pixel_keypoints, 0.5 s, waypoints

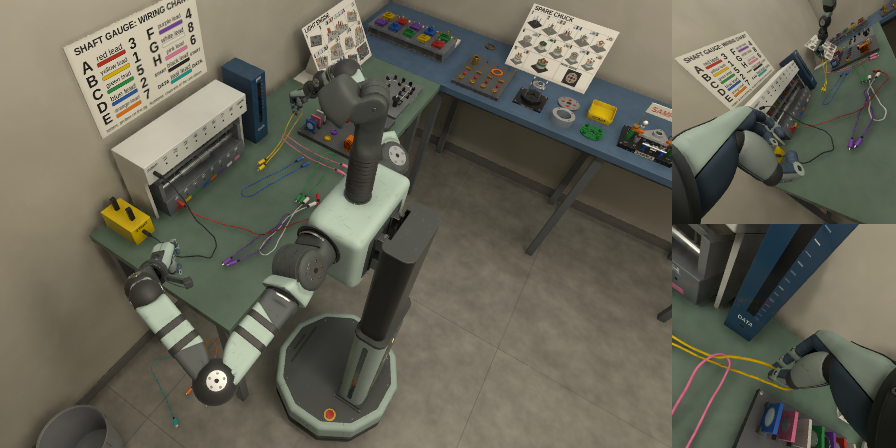R -158 -437 1728, -17 68 71, -75 -56 36, 0, tips 13 33 105, 15 44 106, 5 37 54, -8 35 48. L -411 94 1163, 10 28 96, 18 94 -29, 14, tips 14 -21 90, 14 -58 92, 5 -37 62, -8 -34 56. Base. Camera 2106, 8 -61 -79

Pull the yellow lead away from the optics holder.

R463252449462299451457296451t501511496i501489496m500500500r500500500 L322537500344559501343545499t500500500i500500500m500500500r500500500 B500500500
